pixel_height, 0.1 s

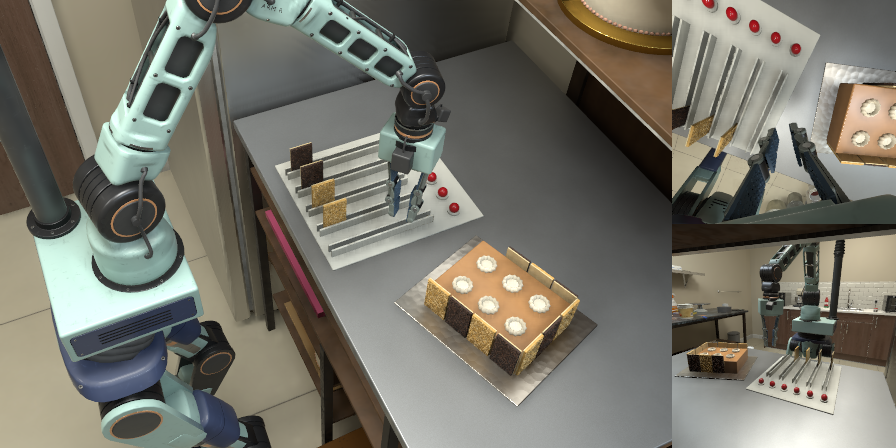R 128 1017 893, -2 100 -5, 91 -1 -42, 22. Base. Camera 1140, 0 77 64, 100 -1 0

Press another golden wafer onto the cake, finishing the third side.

R371198118499539502500 B500500500
